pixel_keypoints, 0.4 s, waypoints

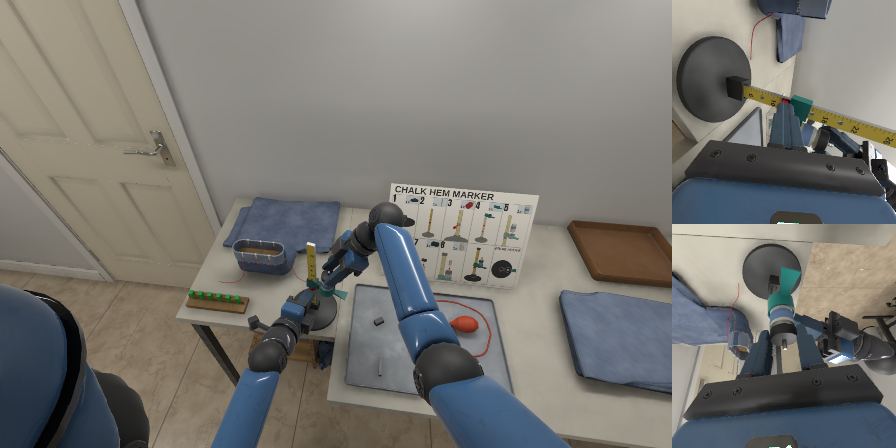R -15 128 810, -55 62 56, 11 72 -68, 36. L -72 189 846, 30 -40 87, 14 -88 -45, 0. Base. Camera 1671, 0 -69 -72

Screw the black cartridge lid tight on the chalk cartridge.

R516558456498568492487585505 L453650500 B500500500
